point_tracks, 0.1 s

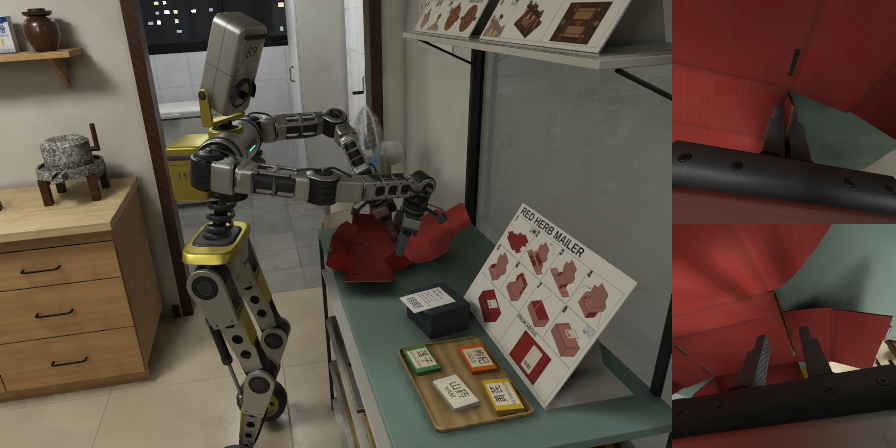R 187 73 1512, -24 88 41, -9 40 -91, 35. L 197 31 1728, 46 83 32, 8 -40 92, 2. Base. Camera 754, -6 -92 -39
0: (411.2, 211.4, 1.463)
1: (398.8, 243.9, 1.537)
2: (399.2, 252.3, 1.487)
10: (378.3, 202.1, 1.690)
11: (393.9, 231.0, 1.738)
12: (394.0, 233.8, 1.718)
base: (0.000, 0.000, 0.000)

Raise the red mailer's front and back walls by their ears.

0: (408.6, 218.6, 1.473)
1: (396.7, 250.7, 1.547)
2: (397.2, 259.2, 1.497)
10: (378.1, 202.4, 1.690)
11: (393.9, 231.3, 1.737)
12: (394.1, 233.7, 1.719)
